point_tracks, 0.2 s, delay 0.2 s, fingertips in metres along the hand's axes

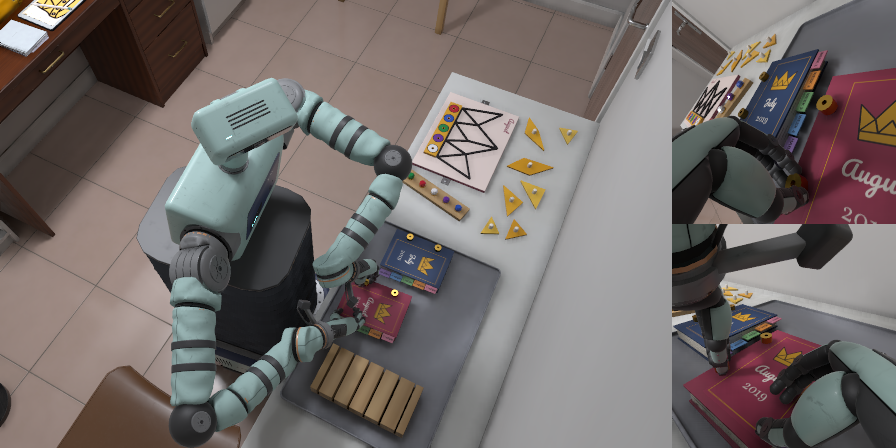R 30 221 1475, 10 -26 96, 99 8 -8, 23, tips 13 22 104, 20 57 105, 5 58 105. L 78 148 1518, 1 50 87, -79 53 -29, 9, tips 13 -28 104, 20 -50 105, 4 -49 105. Base. Camera 1438, -2 -50 -87
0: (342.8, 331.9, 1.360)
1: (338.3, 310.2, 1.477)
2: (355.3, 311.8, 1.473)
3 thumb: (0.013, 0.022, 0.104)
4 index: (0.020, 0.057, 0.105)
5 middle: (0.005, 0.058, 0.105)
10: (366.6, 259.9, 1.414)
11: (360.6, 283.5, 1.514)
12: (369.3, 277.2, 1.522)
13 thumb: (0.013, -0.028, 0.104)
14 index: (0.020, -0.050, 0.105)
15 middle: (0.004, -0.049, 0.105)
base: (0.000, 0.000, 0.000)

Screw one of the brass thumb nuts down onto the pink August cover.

0: (343.1, 332.6, 1.363)
1: (338.0, 310.8, 1.480)
2: (355.7, 312.6, 1.477)
4 index: (0.019, 0.056, 0.105)
5 middle: (0.004, 0.061, 0.107)
10: (366.9, 259.6, 1.414)
11: (362.4, 282.6, 1.514)
12: (368.4, 278.3, 1.520)
13 thumb: (0.011, -0.040, 0.100)
14 index: (0.019, -0.046, 0.104)
15 middle: (0.005, -0.041, 0.101)
